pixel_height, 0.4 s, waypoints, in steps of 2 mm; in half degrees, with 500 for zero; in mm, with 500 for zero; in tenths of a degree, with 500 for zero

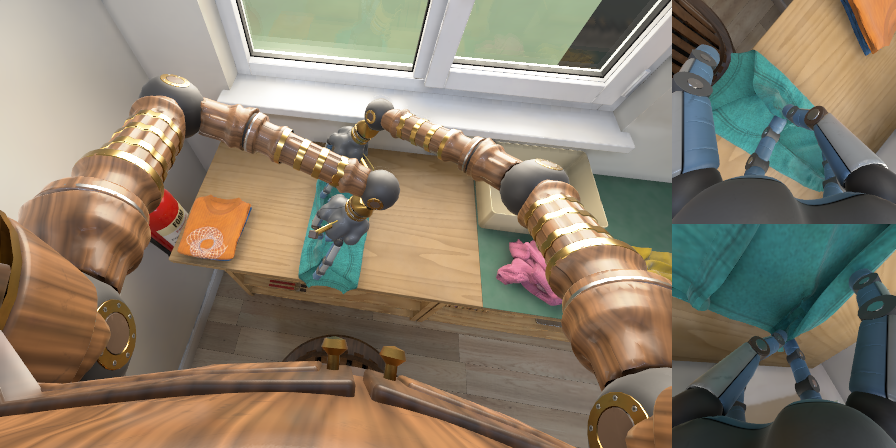R -22 816 655, -49 87 8, -86 -50 14, 0, tips 0 -7 181, 116 0 177, 1 11 184, -116 0 177. L -32 763 367, -43 90 7, -89 -43 14, 0, tips 0 11 181, 116 0 177, 0 -9 179, -116 0 177. Base. Camera 1709, 0 88 47, 100 0 0

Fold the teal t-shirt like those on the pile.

R332168443502500513500t500531479i500500500m499452465r499500500 L337241459503501511500t500469479i500500499m500539469r500500500 B500500500
